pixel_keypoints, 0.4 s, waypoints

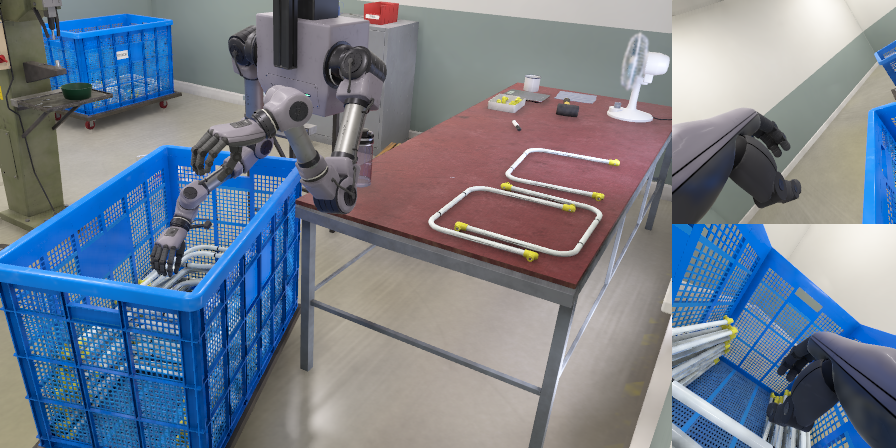R -511 147 1965, -11 99 8, -19 6 -98, 40, tips 15 20 124, 23 74 125, 5 74 125, -13 75 122, -34 75 109. L -266 -112 1334, -44 88 17, 76 26 60, 41, tips 15 -19 124, 23 -75 125, 5 -75 125, -13 -76 122, -34 -76 109. Base. Camera 1522, 3 -90 -43

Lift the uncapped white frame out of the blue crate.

R341520504342574507332578502t500500500i500500500m500500500r500500500l500500500 L397356506386438505363426508t500500500i500500500m500500499r500500500l500500500
